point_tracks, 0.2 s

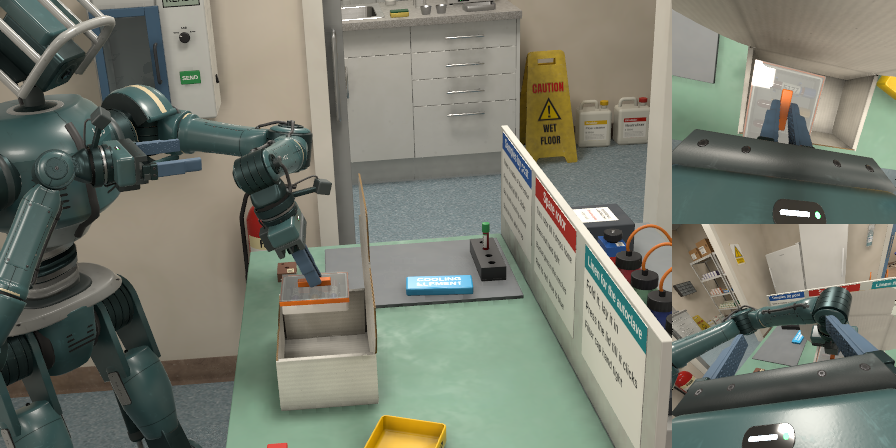R -253 -114 1538, 90 -15 41, 43 32 -84, 110. L -39 88 1577, 43 83 35, 1 39 -92, 13. Base. Camera 1716, -7 -93 -37
0: (109.1, 162.9, 1.489)
1: (170.5, 144.0, 1.592)
2: (193.8, 164.5, 1.483)
10: (280.2, 216.0, 1.534)
11: (312.1, 279.3, 1.561)
12: (312.4, 270.7, 1.592)
base: (0.000, 0.000, 0.000)

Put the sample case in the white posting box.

0: (109.1, 162.8, 1.489)
1: (170.5, 144.0, 1.592)
2: (193.8, 164.4, 1.483)
10: (280.8, 216.0, 1.535)
11: (312.7, 277.6, 1.568)
12: (312.9, 272.3, 1.587)
